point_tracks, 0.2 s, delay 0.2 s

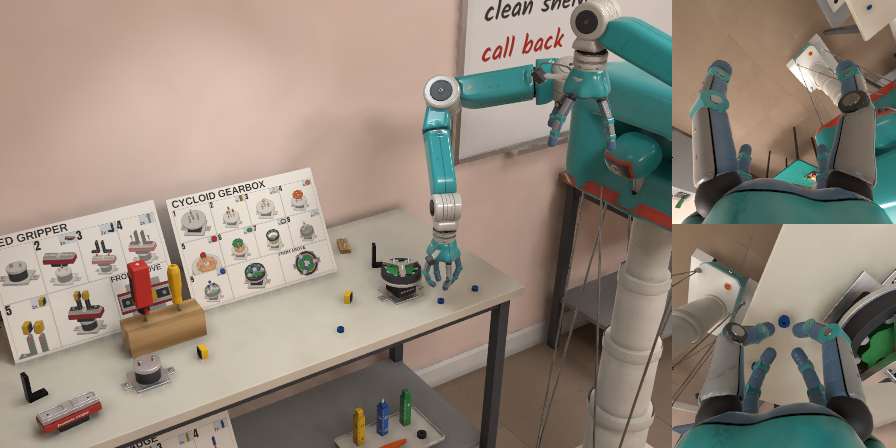R 273 149 2093, 1 89 45, -27 -43 86, 31, tips 0 -23 123, 22 0 123, 0 22 123, -22 0 123. L 459 -171 1521, 1 89 45, -53 -38 76, 126, tips 0 73 123, 73 0 123, 0 -73 123, -73 0 123. Base. Camera 1151, -1 -89 -45
0: (443.1, 239.5, 2.039)
1: (444.6, 285.4, 2.071)
2: (437.1, 275.7, 2.115)
3: (0.000, -0.023, 0.123)
4: (0.022, 0.000, 0.123)
5: (0.000, 0.022, 0.123)
6: (-0.022, 0.000, 0.123)
10: (587.9, 69.5, 1.467)
11: (551.3, 120.9, 1.577)
12: (610.4, 143.8, 1.466)
13: (0.000, 0.073, 0.123)
14: (0.073, 0.000, 0.123)
15: (0.000, -0.073, 0.123)
16: (-0.073, 0.000, 0.123)
base: (0.000, 0.000, 0.000)

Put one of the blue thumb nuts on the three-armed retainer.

0: (442.4, 249.3, 2.052)
1: (445.3, 294.4, 2.086)
2: (435.2, 285.0, 2.127)
3: (0.000, -0.022, 0.123)
10: (588.0, 69.4, 1.467)
11: (551.4, 120.8, 1.577)
12: (610.5, 143.7, 1.466)
